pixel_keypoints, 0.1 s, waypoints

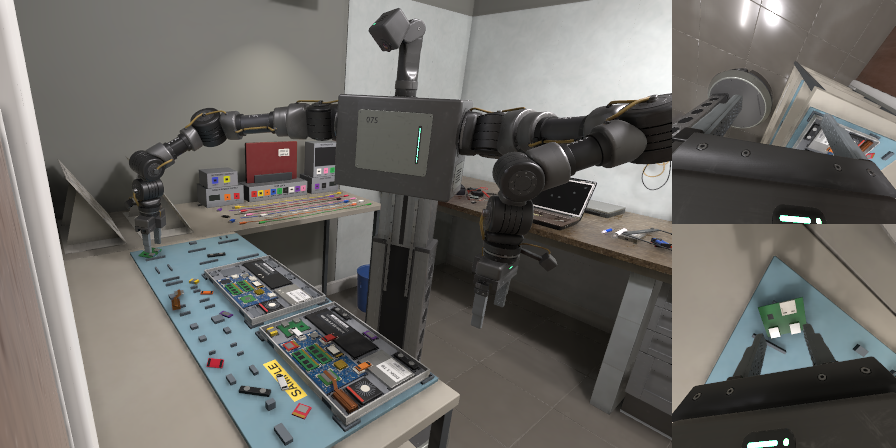R -629 71 1327, -13 89 43, 10 -42 90, 52. L 320 180 807, -5 95 32, -67 20 -71, 110. Base. Camera 570, 5 -95 -32

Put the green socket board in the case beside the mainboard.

R316489506 L661548501638645501663611500 B500500500
